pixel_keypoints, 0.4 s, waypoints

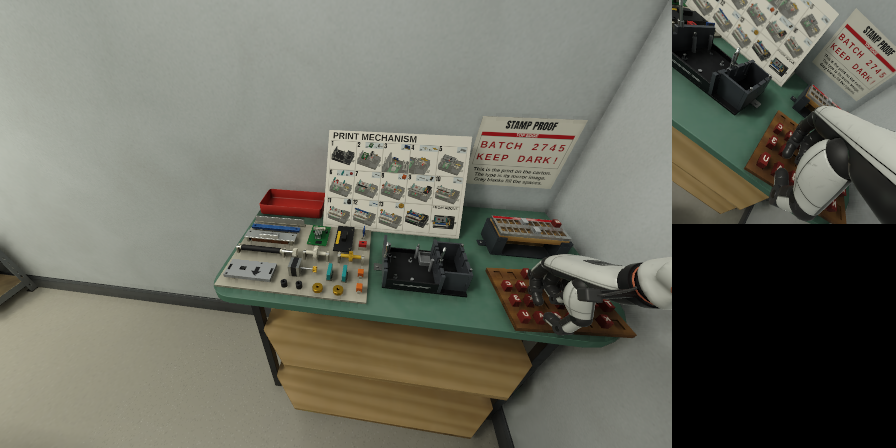R 442 190 577, 0 80 60, 7 -60 79, 8, tips 24 46 155, 25 88 157, 9 62 105, -14 57 93, -30 56 83. Base. Camera 535, 0 -80 -60

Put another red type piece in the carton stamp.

R732576504706640508701627499t500500500i500500500m500500500r500499500l500499501 B500500501
